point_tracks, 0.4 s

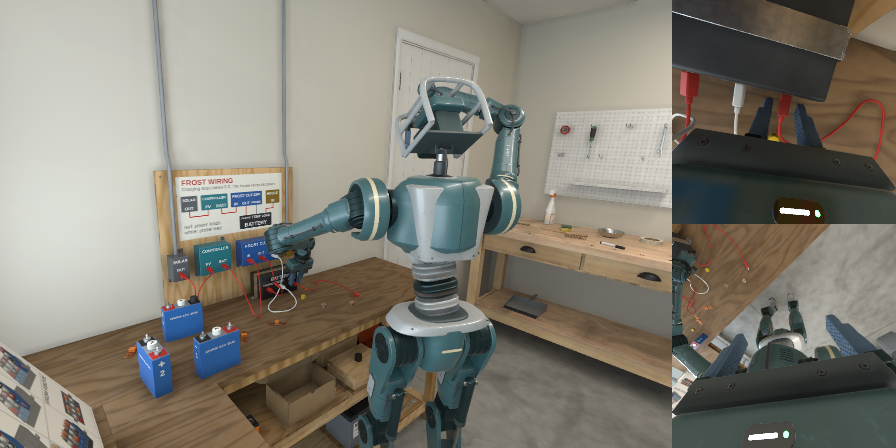R 323 -282 1334, -3 97 23, 97 -3 26, 110. L -180 250 1552, -27 84 46, 73 -13 67, 31. Base. Camera 654, 3 -97 -22
0: (424.0, 114.3, 1.307)
1: (405.4, 147.2, 1.317)
2: (436.8, 148.0, 1.350)
10: (300.1, 258.5, 1.496)
11: (298.5, 279.0, 1.569)
12: (289.1, 281.8, 1.535)
base: (0.000, 0.000, 0.000)

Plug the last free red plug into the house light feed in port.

0: (423.9, 114.3, 1.307)
1: (405.3, 147.2, 1.317)
2: (436.7, 148.1, 1.350)
10: (300.6, 256.7, 1.491)
11: (299.7, 277.3, 1.566)
12: (289.1, 280.2, 1.530)
